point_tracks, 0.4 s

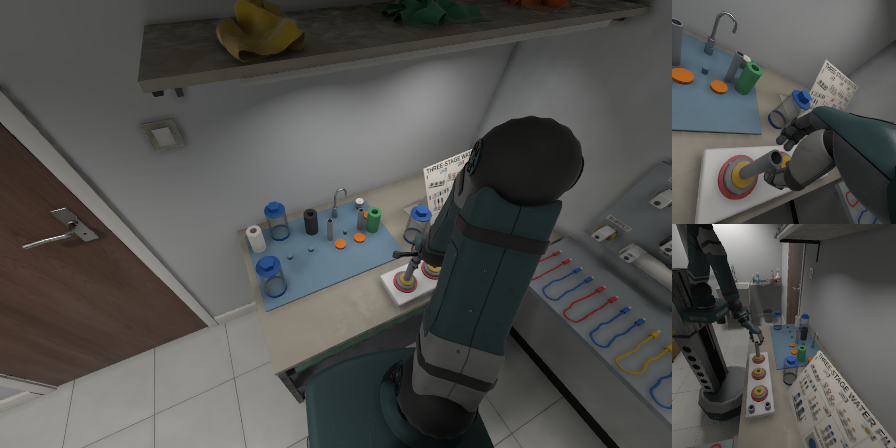R 256 114 845, 0 66 75, 29 -72 63, 39, tips 15 19 124, 24 73 125, 6 74 125. Base. Head -10 49. Camera 893, 0 -66 -76
0: (423.6, 235.1, 0.754)
1: (413.2, 265.8, 0.826)
2: (415.0, 250.9, 0.864)
3: (0.015, 0.019, 0.124)
4: (0.024, 0.073, 0.125)
5: (0.006, 0.074, 0.125)
base: (0.000, 0.000, 0.000)
head: (-0.175, 0.854)

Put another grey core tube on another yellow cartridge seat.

0: (418.5, 213.2, 0.740)
1: (409.0, 246.4, 0.812)
2: (409.9, 231.9, 0.850)
